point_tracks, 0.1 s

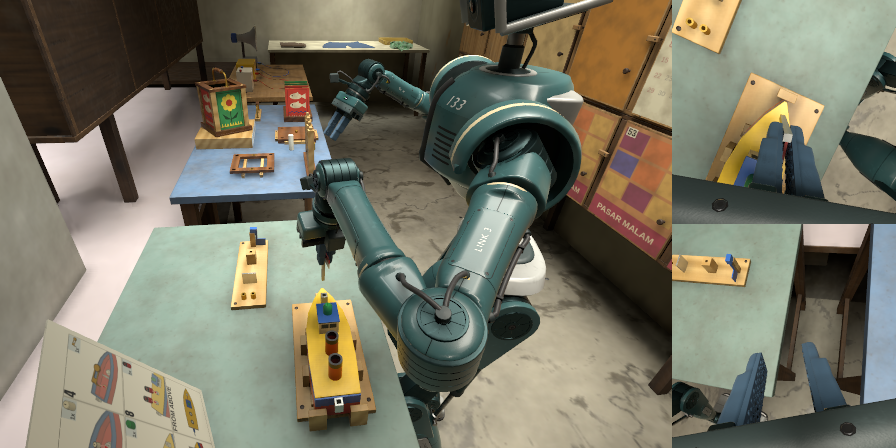R -14 -270 1112, -55 81 19, -46 -49 74, 33. L -23 67 746, -11 67 73, 94 -16 29, 5. Base. Camera 1441, 2 -84 -54
0: (353.0, 97.7, 1.089)
1: (334.5, 135.5, 1.093)
2: (326.5, 130.0, 1.132)
10: (329.9, 215.3, 0.658)
11: (329.6, 255.1, 0.750)
12: (317.7, 257.3, 0.742)
base: (0.000, 0.000, 0.000)

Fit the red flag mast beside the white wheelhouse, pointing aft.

0: (353.0, 97.7, 1.089)
1: (334.5, 135.6, 1.093)
2: (326.5, 130.0, 1.132)
10: (332.1, 224.8, 0.639)
11: (332.5, 265.1, 0.729)
12: (322.5, 266.2, 0.726)
